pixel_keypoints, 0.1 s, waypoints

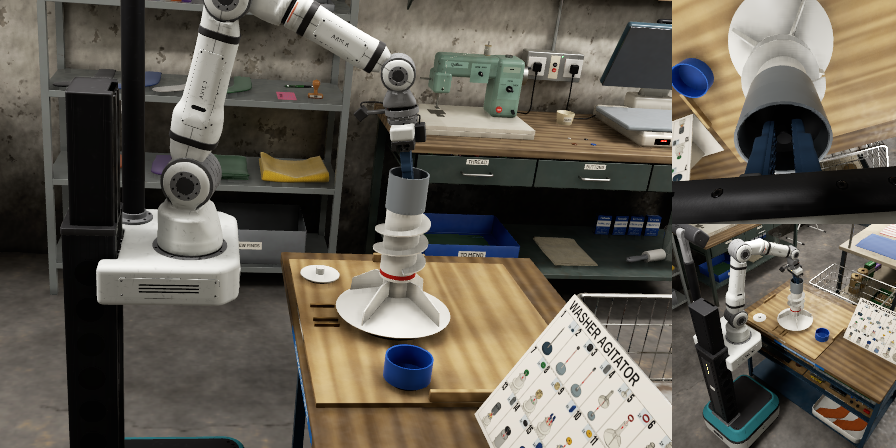R 153 -101 1786, 12 93 35, 14 -36 92, 15. Base. Camera 917, 9 -92 -37

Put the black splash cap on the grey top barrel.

R564350501570435502570428499 B500500500
